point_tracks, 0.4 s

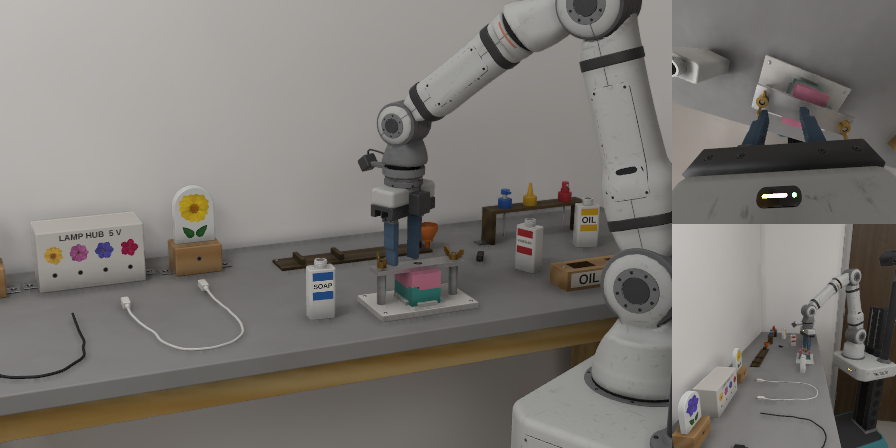R 112 51 1713, 1 96 27, 69 -20 70, 44. Base. Camera 613, -1 -96 -27
0: (402.6, 183.6, 1.680)
1: (389.3, 257.7, 1.691)
2: (413.9, 249.1, 1.735)
base: (0.000, 0.000, 0.000)

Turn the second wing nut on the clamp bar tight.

0: (382.1, 182.2, 1.698)
1: (367.1, 255.0, 1.712)
2: (396.7, 247.8, 1.749)
